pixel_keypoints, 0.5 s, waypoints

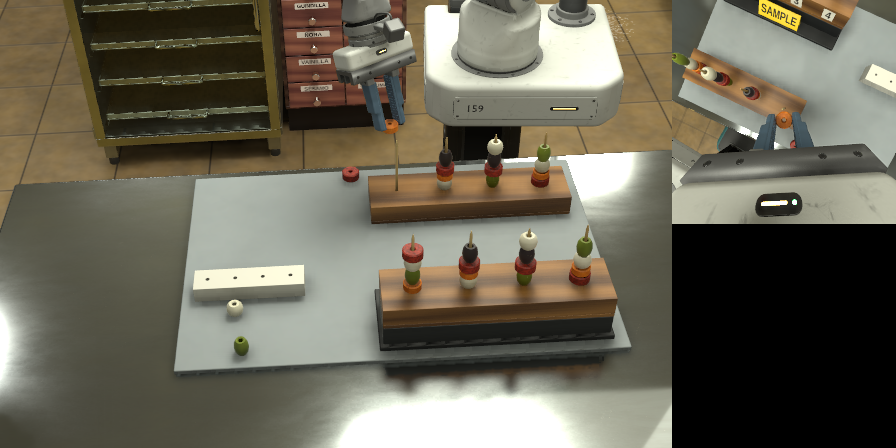R 79 -157 1496, 24 90 36, -85 37 -38, 23. Camera 1930, -4 -76 -65

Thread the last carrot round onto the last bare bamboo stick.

R541245499567355498550365501
